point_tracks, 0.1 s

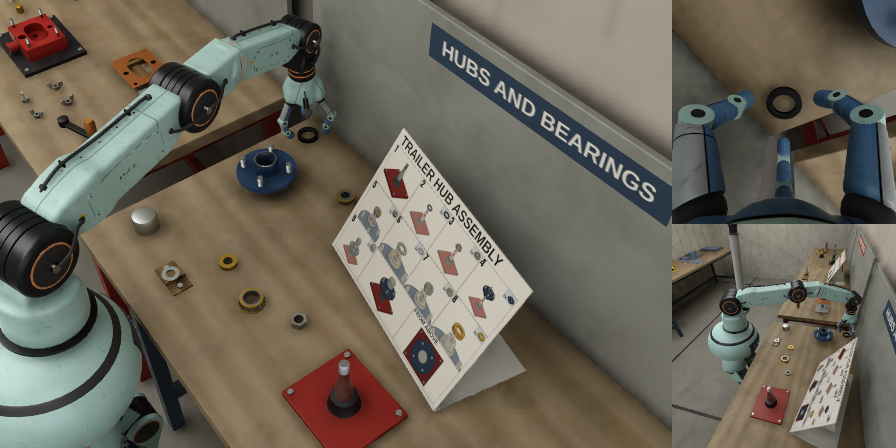R -67 -231 1820, 4 63 78, -92 -28 27, 75, tips 0 -46 147, 40 23 147, -40 23 147. Base. Camera 1242, -1 -67 -75
0: (302.1, 83.4, 1.726)
1: (325.0, 128.1, 1.807)
2: (287.3, 118.1, 1.833)
3: (0.000, -0.046, 0.147)
4: (0.040, 0.023, 0.147)
5: (-0.040, 0.023, 0.147)
base: (0.000, 0.000, 0.000)

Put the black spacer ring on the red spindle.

0: (302.3, 87.2, 1.735)
1: (323.6, 131.1, 1.817)
2: (288.9, 121.8, 1.841)
3: (0.000, -0.041, 0.143)
4: (0.035, 0.021, 0.143)
5: (-0.035, 0.021, 0.143)
